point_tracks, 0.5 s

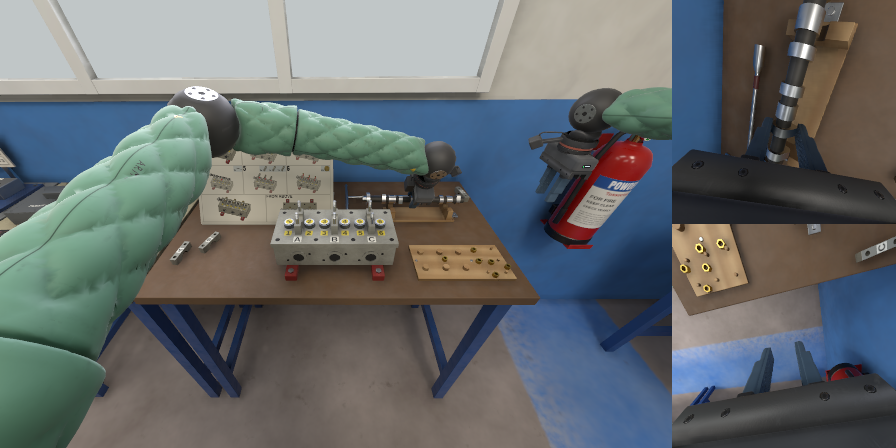R 558 -82 690, 1 77 64, 1 -64 77, 31. L 240 -78 817, 0 36 93, -1 93 -36, 33. Base. Head 0 39. Camera 532, -1 -77 -64
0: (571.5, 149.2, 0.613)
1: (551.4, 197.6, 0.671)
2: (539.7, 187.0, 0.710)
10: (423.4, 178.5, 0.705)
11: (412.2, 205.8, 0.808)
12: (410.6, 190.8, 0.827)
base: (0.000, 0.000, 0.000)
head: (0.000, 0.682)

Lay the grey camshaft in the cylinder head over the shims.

0: (572.1, 149.0, 0.611)
1: (551.9, 197.5, 0.669)
2: (540.1, 186.9, 0.708)
10: (426.8, 148.8, 0.639)
11: (411.8, 180.5, 0.745)
12: (415.1, 168.3, 0.758)
